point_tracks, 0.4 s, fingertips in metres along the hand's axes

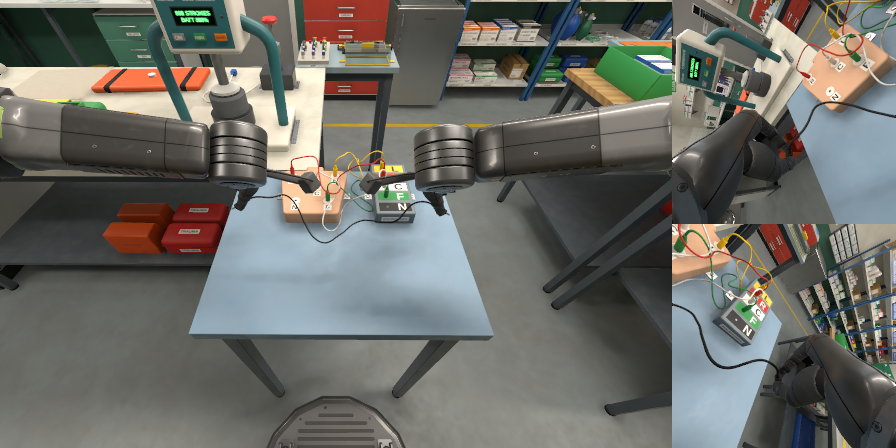R 203 -37 548, 39 61 69, 10 -77 63, 1, tips 15 35 124, 17 57 127, 6 45 65, -10 42 57, -22 41 52. L -187 -47 555, -39 59 71, 3 78 -63, 0, tips 15 -36 125, 16 -58 126, 7 -45 65, -10 -42 58, -22 -41 53. Base. Head 0 49. Camera 557, 0 -65 -76
0: (429.0, 156.9, 0.465)
1: (439.1, 208.2, 0.542)
2: (437.7, 200.5, 0.555)
3 thumb: (0.015, 0.035, 0.124)
4 index: (0.017, 0.057, 0.127)
5 middle: (0.006, 0.045, 0.065)
6 ring: (-0.010, 0.042, 0.057)
7 little: (-0.022, 0.041, 0.052)
10: (252.1, 153.3, 0.470)
11: (240.2, 203.2, 0.549)
12: (242.0, 195.9, 0.561)
13 thumb: (0.015, -0.036, 0.125)
14 index: (0.016, -0.058, 0.126)
15 middle: (0.007, -0.045, 0.065)
16 ring: (-0.010, -0.042, 0.058)
17 little: (-0.022, -0.041, 0.053)
base: (0.000, 0.000, 0.000)
head: (0.000, 0.857)

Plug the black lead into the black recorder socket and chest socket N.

0: (431.1, 126.9, 0.474)
1: (421.2, 183.6, 0.560)
2: (420.6, 177.0, 0.572)
3 thumb: (0.016, 0.043, 0.122)
4 index: (0.018, 0.048, 0.124)
5 middle: (0.006, 0.045, 0.064)
7 little: (-0.021, 0.041, 0.052)
10: (252.3, 121.9, 0.482)
11: (260.0, 178.1, 0.569)
12: (260.9, 171.5, 0.581)
13 thumb: (0.016, -0.047, 0.122)
14 index: (0.017, -0.047, 0.123)
15 middle: (0.007, -0.045, 0.064)
16 ring: (-0.010, -0.042, 0.057)
17 little: (-0.021, -0.040, 0.052)
head: (-0.002, 0.855)
